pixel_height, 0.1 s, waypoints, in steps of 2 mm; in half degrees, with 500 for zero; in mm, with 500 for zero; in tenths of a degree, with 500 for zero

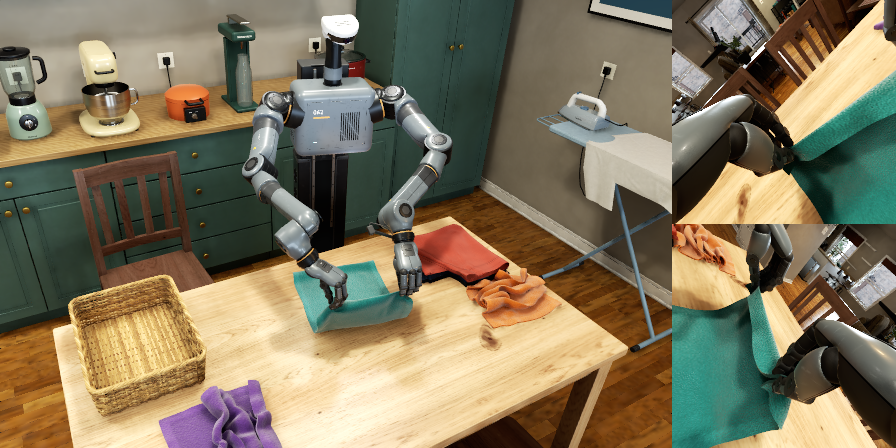R 31 1000 1215, 11 99 -5, 92 -13 -38, 1, tips 15 35 124, 24 52 125, 6 54 127, -13 48 121. L 226 998 1263, 4 99 -13, -23 14 96, 0, tips 17 -44 122, 25 -59 122, 6 -53 127, -13 -51 121. Base. Camera 1915, 2 53 85, 100 -3 0

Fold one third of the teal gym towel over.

R330305433502481505499t506537482i498481491m500485492r500500500 L396296434499500500500t504472484i500511496m500515492r500500500 B500500500
